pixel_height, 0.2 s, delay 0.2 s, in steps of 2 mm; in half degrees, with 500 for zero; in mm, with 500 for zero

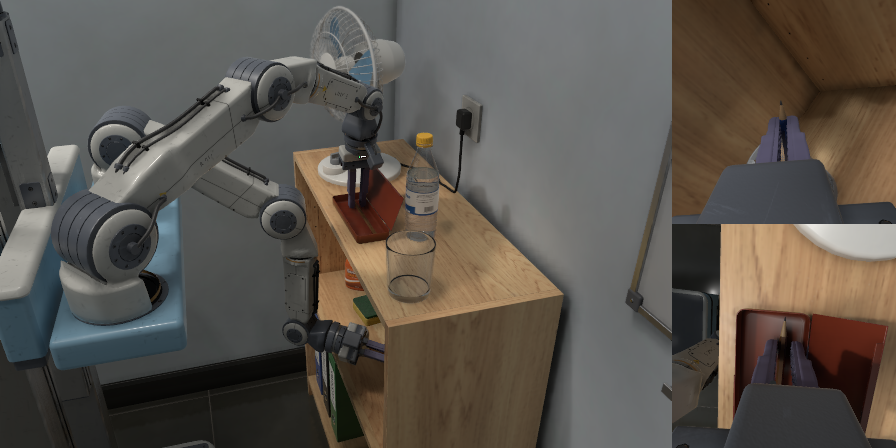R 31 599 1210, -5 98 17, 97 1 26, 14. L 125 889 1016, 94 14 -32, -35 56 -75, 6. Camera 1497, -1 48 88, 100 3 0

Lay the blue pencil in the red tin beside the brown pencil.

R355171486504503497500 L400340337500500500495
